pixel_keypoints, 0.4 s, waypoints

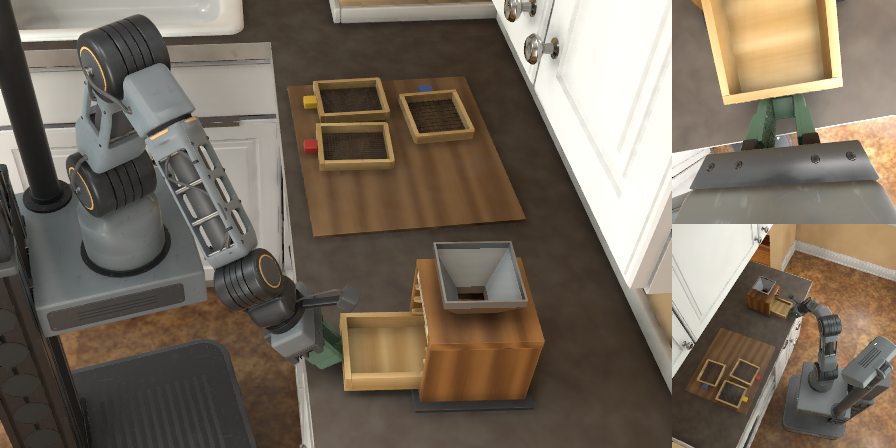R -13 184 1244, 55 58 60, 6 70 -72, 25. Base. Camera 1043, 3 -71 -70

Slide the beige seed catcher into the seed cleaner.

R493620505537674497539691512 B500500500
